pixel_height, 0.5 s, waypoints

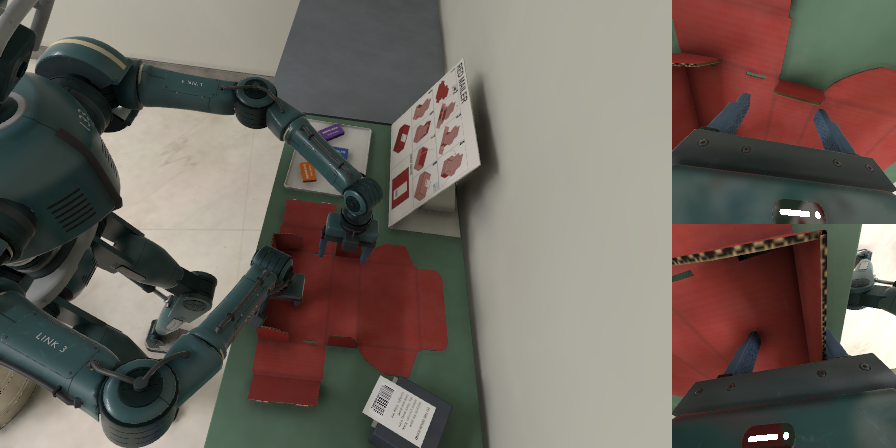R -57 851 432, 2 98 20, -100 0 9, 70. L 84 819 536, -10 99 -2, 99 10 -7, 90. Base. Camera 867, 7 79 61, 100 -8 0

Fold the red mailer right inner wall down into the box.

R278300005500499502501 L347244048503502501500 B500500500
